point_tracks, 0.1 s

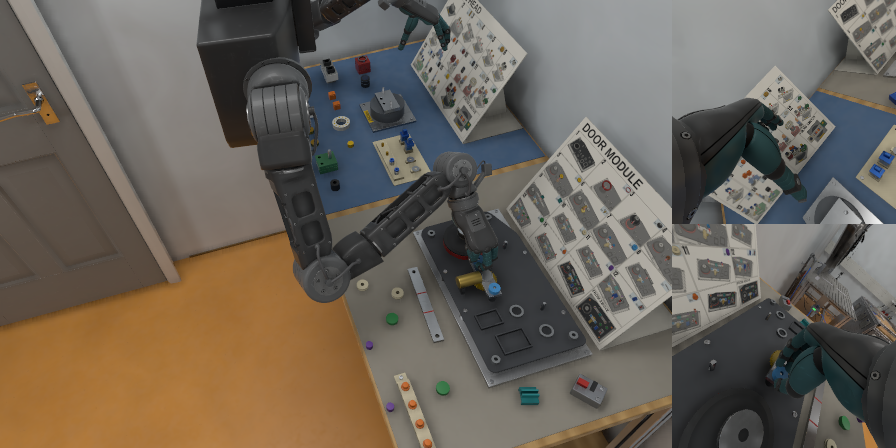R 321 76 1219, 10 64 76, 38 68 -62, 15, tips 14 31 124, 24 62 125, 6 61 124, -10 43 56. L 237 -485 1473, 8 64 77, -99 -2 12, 96, tips 15 12 123, 21 -106 124, 4 -106 125, -13 -107 122. Base. Camera 1097, -8 -63 -77
0: (483.5, 222.5, 1.127)
1: (473.3, 251.1, 1.230)
2: (481.8, 262.4, 1.208)
3: (0.014, 0.031, 0.124)
4: (0.024, 0.062, 0.125)
5: (0.006, 0.061, 0.124)
6: (-0.010, 0.043, 0.056)
10: (424.0, 2.9, 1.381)
11: (400.6, 45.2, 1.480)
12: (443.7, 44.3, 1.466)
13: (0.015, 0.012, 0.123)
14: (0.021, -0.106, 0.124)
15: (0.004, -0.106, 0.125)
16: (-0.013, -0.107, 0.122)
base: (0.000, 0.000, 0.000)

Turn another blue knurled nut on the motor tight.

0: (485.0, 221.4, 1.128)
1: (476.8, 252.3, 1.226)
2: (480.9, 259.2, 1.212)
3: (0.017, 0.045, 0.120)
4: (0.022, 0.055, 0.123)
5: (0.006, 0.055, 0.122)
6: (-0.010, 0.042, 0.056)
10: (424.1, 2.9, 1.381)
11: (400.7, 45.2, 1.480)
12: (443.8, 44.3, 1.466)
